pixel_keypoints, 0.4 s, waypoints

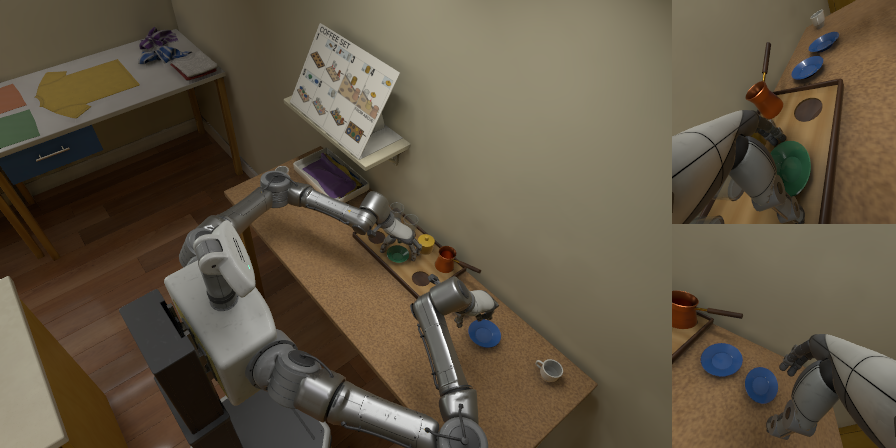R 388 265 1376, 6 66 75, 92 -32 21, 69, tips 12 8 134, 26 93 136, 7 93 135, -11 43 71. L 219 105 1702, -4 67 74, -99 -15 8, 96, tips 10 4 134, 26 -106 135, 6 -110 135, -11 -44 71. Base. Camera 1360, -1 -68 -74

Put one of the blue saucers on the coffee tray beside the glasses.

R641601502619645501648627502t500497500i500503500m500503500r500501499 L565507496546537496576544496t501499500i500499500m500503501r500500500 B500500500
